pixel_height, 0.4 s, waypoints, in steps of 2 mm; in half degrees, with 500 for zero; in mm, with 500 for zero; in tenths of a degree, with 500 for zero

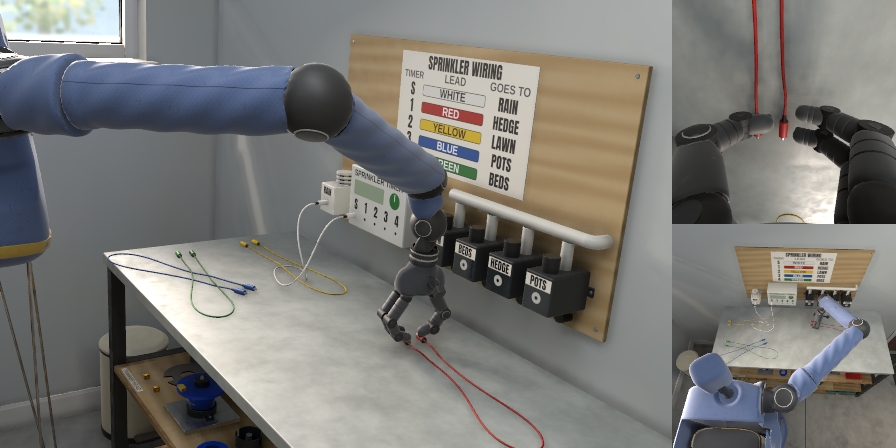R 207 675 1526, -3 100 8, -93 0 -37, 24, tips 0 -24 159, 15 22 160, -15 22 160. Base. Camera 1583, 2 27 96, 100 -6 0

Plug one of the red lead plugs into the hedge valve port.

R408344441500500499498t500502500i500498500m500498500 B500500500
